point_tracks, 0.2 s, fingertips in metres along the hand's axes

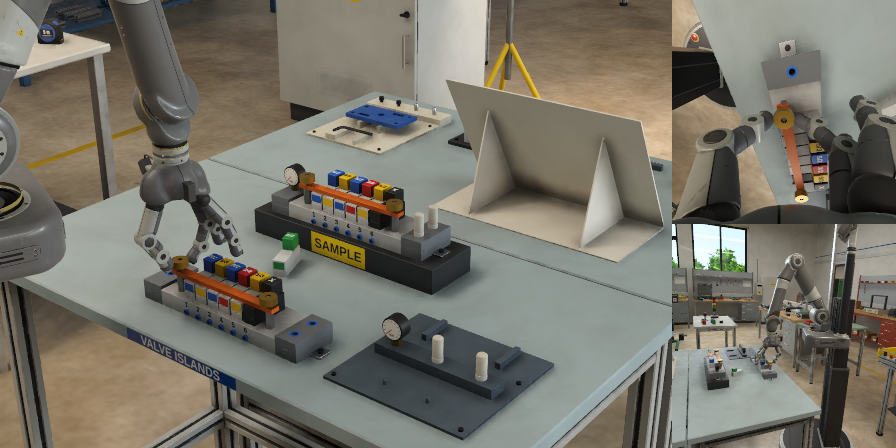R -267 53 1908, 2 91 42, 81 -26 53, 27, tips 0 -26 176, 30 94 176, 0 24 178, -30 94 176. Base. Camera 938, -2 -91 -42
0: (172.8, 189.2, 1.858)
1: (166.3, 257.9, 1.896)
2: (190.5, 250.4, 1.920)
3 thumb: (0.000, -0.026, 0.176)
4 index: (0.030, 0.094, 0.176)
5 middle: (0.000, 0.024, 0.178)
6 ring: (-0.030, 0.094, 0.176)
base: (0.000, 0.000, 0.000)

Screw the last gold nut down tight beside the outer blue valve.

0: (171.9, 185.9, 1.856)
1: (168.8, 256.8, 1.887)
2: (186.4, 245.3, 1.926)
3 thumb: (0.000, -0.028, 0.175)
4 index: (0.030, 0.095, 0.176)
